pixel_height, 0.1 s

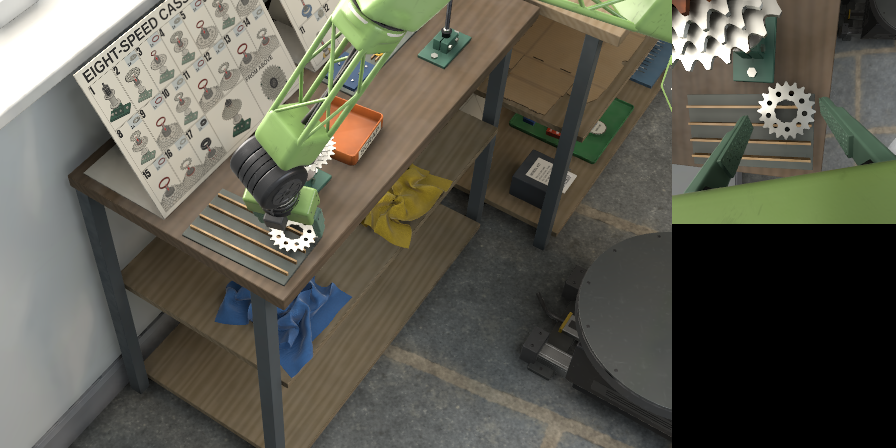R -63 1381 1124, 11 93 35, 96 0 -30, 90. Base. Camera 1427, 1 78 63, 100 -1 0

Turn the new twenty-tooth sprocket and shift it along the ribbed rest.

R290222044500500500500 B500500500
